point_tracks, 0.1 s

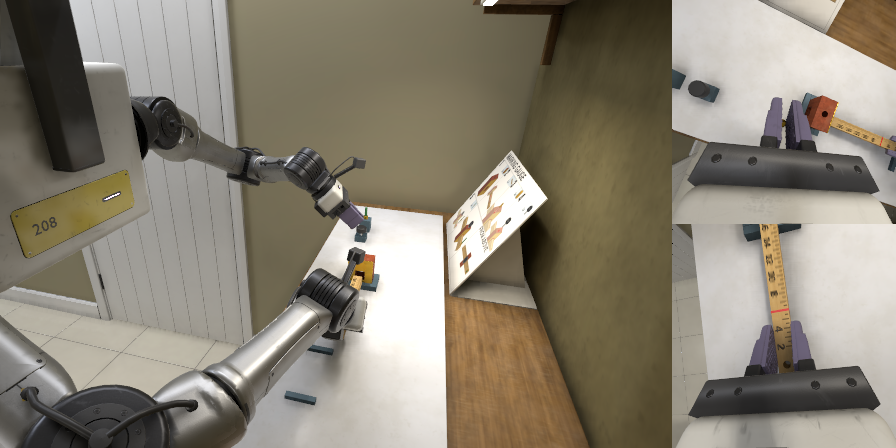R 13 178 726, 15 38 91, 97 12 -21, 19. L 46 -11 926, 68 67 31, 0 42 -91, 9. Base. Camera 526, 3 -91 -42
0: (332.1, 305.4, 0.616)
1: (331.8, 315.0, 0.730)
2: (351.9, 318.6, 0.722)
10: (319.7, 183.7, 0.889)
11: (354.1, 220.8, 0.913)
12: (353.5, 215.9, 0.939)
base: (0.000, 0.000, 0.000)

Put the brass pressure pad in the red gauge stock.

0: (334.5, 300.1, 0.629)
1: (338.8, 311.2, 0.741)
2: (348.9, 313.0, 0.737)
10: (319.8, 183.5, 0.889)
11: (354.1, 220.5, 0.913)
12: (353.6, 215.8, 0.939)
